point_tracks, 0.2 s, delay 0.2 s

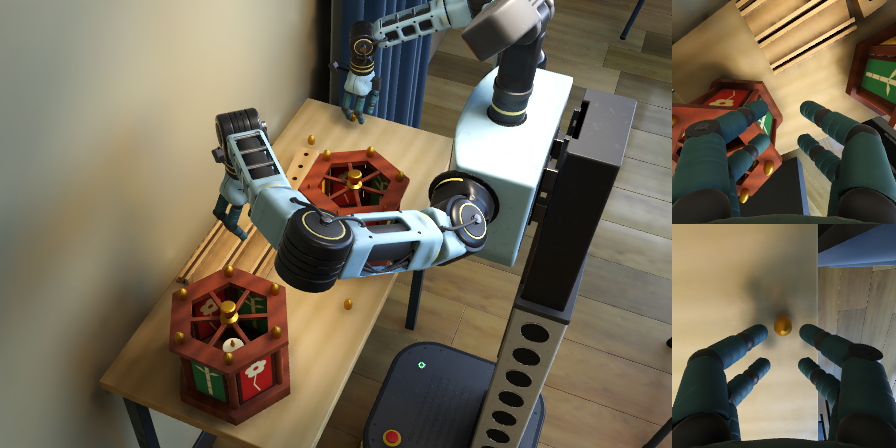R 61 -289 1994, -2 69 73, 49 -63 61, 27, tips 19 -22 131, 19 22 131, -19 22 131, -19 -22 131. L -164 -2 1424, -2 68 73, 78 -44 44, 28, tips 18 22 131, 19 -22 131, -19 -22 131, -19 22 131. Base. Camera 1285, 2 -68 -73
0: (360.5, 73.0, 1.907)
1: (354.1, 116.3, 1.980)
2: (362.7, 106.4, 2.009)
3: (0.019, -0.022, 0.131)
4: (0.019, 0.022, 0.131)
5: (-0.019, 0.022, 0.131)
6: (-0.019, -0.022, 0.131)
10: (242.4, 174.3, 1.337)
11: (257.3, 216.1, 1.434)
12: (235.8, 227.4, 1.414)
13: (0.018, 0.022, 0.131)
14: (0.019, -0.022, 0.131)
15: (-0.019, -0.022, 0.131)
16: (-0.019, 0.022, 0.131)
base: (0.000, 0.000, 0.000)

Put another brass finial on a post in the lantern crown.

0: (360.3, 78.5, 1.919)
1: (355.2, 119.8, 1.996)
2: (361.2, 112.8, 2.017)
3: (0.019, -0.014, 0.131)
4: (0.019, 0.014, 0.131)
5: (-0.019, 0.014, 0.131)
6: (-0.019, -0.014, 0.131)
10: (242.3, 174.4, 1.337)
11: (257.2, 216.1, 1.434)
12: (235.7, 227.4, 1.414)
